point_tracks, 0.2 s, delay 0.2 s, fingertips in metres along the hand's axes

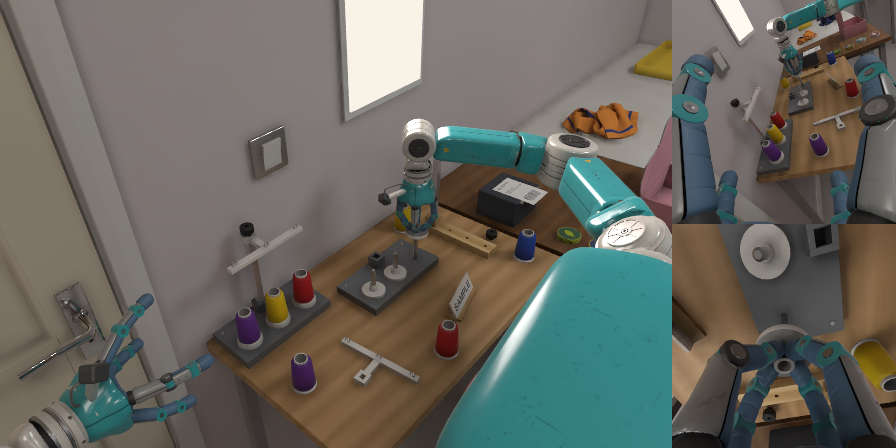R 180 4 1201, 6 81 58, 22 -58 79, 11, tips 0 -9 122, 10 0 122, 0 15 123, -14 0 123. L -207 159 655, 57 -41 71, 77 -1 -63, 126, tips 0 73 123, 73 0 123, 0 -73 123, -73 0 123. Base. Camera 821, -5 -81 -58
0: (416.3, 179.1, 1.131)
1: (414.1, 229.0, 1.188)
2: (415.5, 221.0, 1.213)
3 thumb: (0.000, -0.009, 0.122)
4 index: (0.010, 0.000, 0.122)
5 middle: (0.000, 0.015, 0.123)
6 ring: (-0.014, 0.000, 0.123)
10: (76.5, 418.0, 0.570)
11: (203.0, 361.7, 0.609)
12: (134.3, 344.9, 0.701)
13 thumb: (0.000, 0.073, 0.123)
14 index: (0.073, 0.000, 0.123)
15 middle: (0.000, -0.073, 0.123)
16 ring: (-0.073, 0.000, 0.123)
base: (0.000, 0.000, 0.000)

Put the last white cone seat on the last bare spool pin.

0: (414.8, 185.5, 1.135)
1: (413.7, 232.8, 1.199)
2: (414.6, 227.4, 1.214)
3 thumb: (0.000, 0.002, 0.115)
4 index: (-0.007, 0.001, 0.112)
5 middle: (-0.002, -0.005, 0.111)
6 ring: (0.006, 0.001, 0.112)
10: (76.6, 417.9, 0.570)
11: (203.1, 361.7, 0.609)
12: (134.4, 344.8, 0.701)
